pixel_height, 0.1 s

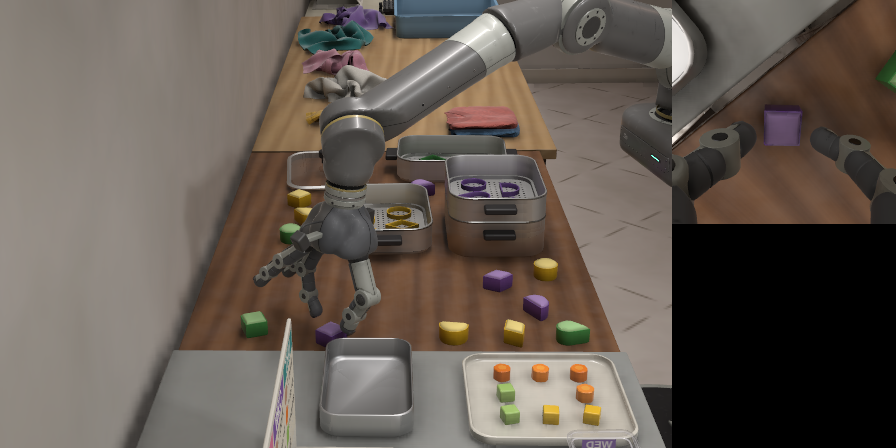R -22 733 1413, -13 99 -2, -73 -8 68, 43, tips 0 -35 176, 30 125 157, 0 32 178, -30 125 157. Base. Camera 788, -1 39 92, 100 2 0

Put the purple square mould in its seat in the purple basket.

R330320039500500500493t500504500i500501500m500497500r500499500
